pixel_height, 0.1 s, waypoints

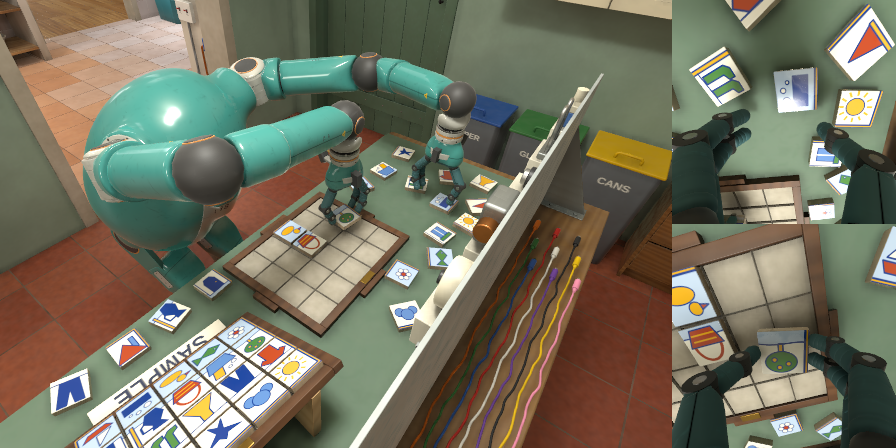R 29 590 679, 2 100 4, 75 -5 66, 51, tips 0 -34 146, 12 34 147, -12 34 147. L 253 589 762, -1 100 0, 68 0 -73, 74, tips 0 46 146, 12 -45 147, -12 -45 147. Base. Camera 657, 1 68 73, 100 -2 0

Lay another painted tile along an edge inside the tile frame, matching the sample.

R341205057501478499486t500508498i500493499m500493499 L445191052500483500501t500501500i500500500m500500500 B500500500
